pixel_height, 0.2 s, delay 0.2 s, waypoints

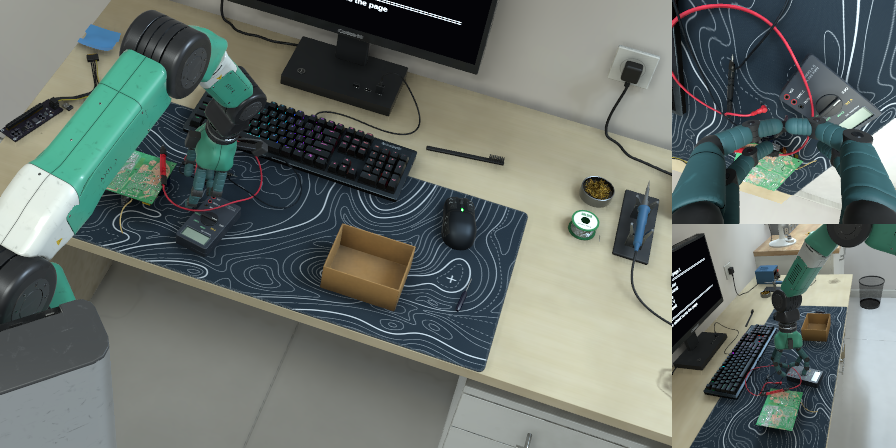R -85 1508 1399, -25 96 9, 12 12 -99, 2, tips 18 -9 132, 18 9 130, -18 48 147, -18 -21 146. Camera 1581, 8 75 66, 99 -11 0

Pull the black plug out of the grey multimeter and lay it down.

R197171067492554518498t500515487i500477482m500501500r500500500
